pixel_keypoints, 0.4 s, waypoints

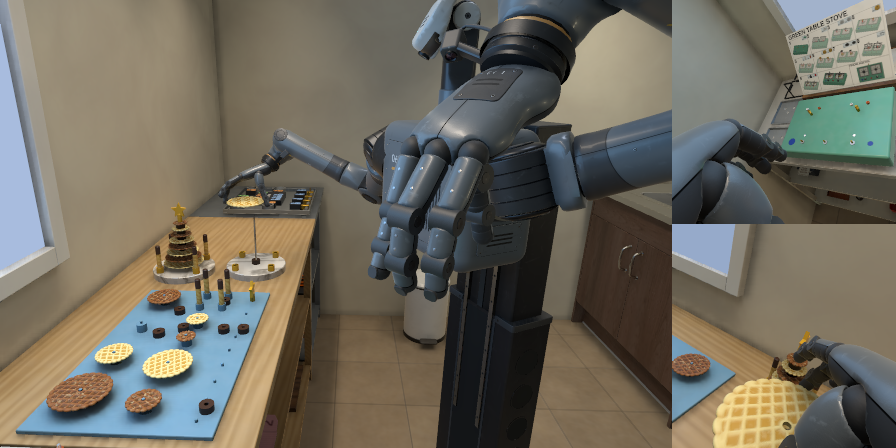R -283 -72 1442, -9 99 -8, -98 -10 -18, 96, tips 20 -16 120, 32 130 107, 6 115 124, -21 131 104. L 82 17 346, -1 95 30, 73 -20 66, 96, tips 17 13 122, 29 -106 123, 6 -107 125, -18 -107 121. Base. Camera 596, 1 -95 -30

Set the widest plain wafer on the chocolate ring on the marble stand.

R426417541439472541405467543t499508504i500499499m500489503r500500500 L619287501 B500500500
